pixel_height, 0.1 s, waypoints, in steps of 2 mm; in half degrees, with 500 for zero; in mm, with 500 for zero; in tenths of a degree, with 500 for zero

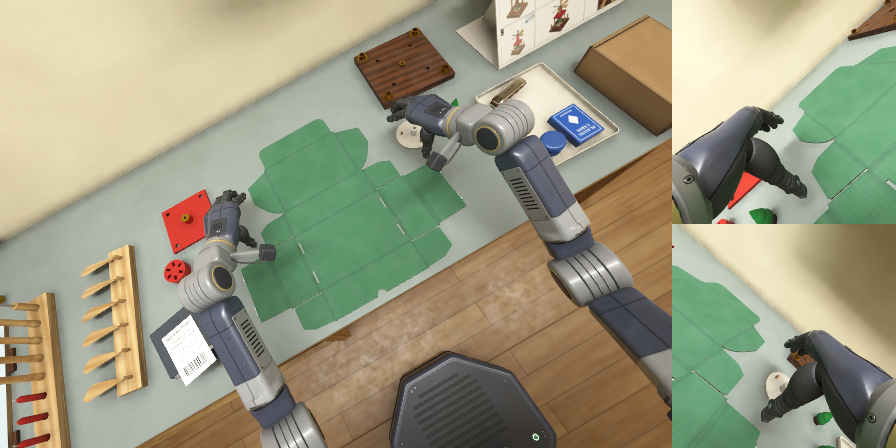R 63 593 435, -23 94 24, -61 -33 73, 96, tips 15 -12 123, 21 106 124, 4 106 125, -13 107 122, -28 104 102. L -322 608 258, -8 93 35, 21 36 -91, 96, tips 15 12 123, 21 -106 124, 4 -106 126, -13 -107 122, -28 -104 102. Base. Camera 1484, -17 92 35, 98 18 0

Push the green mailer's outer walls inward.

R392138440501500500500t500500500i500500500r500500500 L246219439501500501500t500500500 B500500500
